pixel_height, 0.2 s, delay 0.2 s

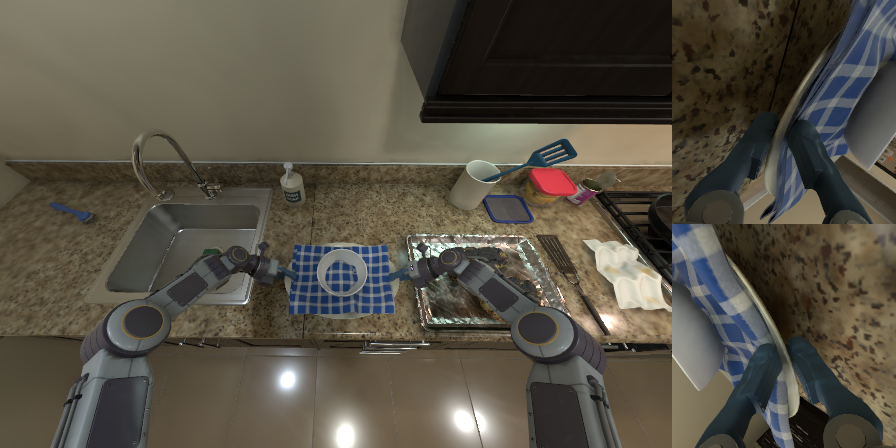R 185 678 253, -73 68 2, 68 73 -1, 5. L -145 680 258, 73 68 0, 68 -73 0, 8. Base. Camera 737, 0 83 56, 100 0 0

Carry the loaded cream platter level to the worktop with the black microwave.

R401292114500500500495 L283291113499500501492 B500500500
